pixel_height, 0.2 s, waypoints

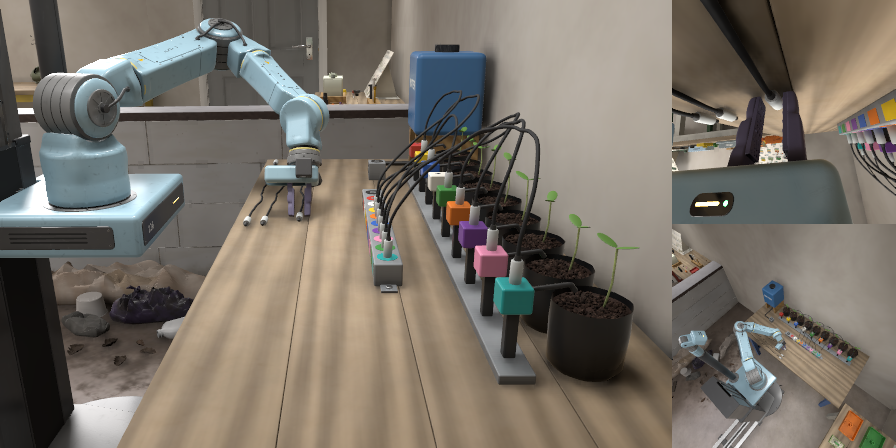R -64 341 1125, 0 88 -47, 100 1 2, 19. Base. Camera 359, 0 31 95, 100 1 0

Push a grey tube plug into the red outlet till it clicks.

R303210016500500500500
